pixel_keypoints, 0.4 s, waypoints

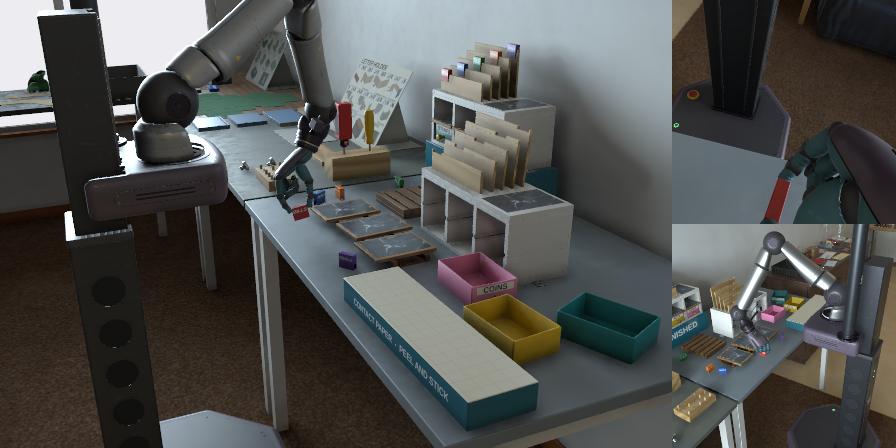R -90 -45 1656, 27 96 9, -96 27 -8, 20, tips 15 23 124, 15 71 125, 7 44 64, -10 41 57, -22 41 52. Base. Camera 630, -3 -93 -36

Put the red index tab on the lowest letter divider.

R458390489475461491466465496t501509498i501491498m500500499r499502499l500500499 B500501500
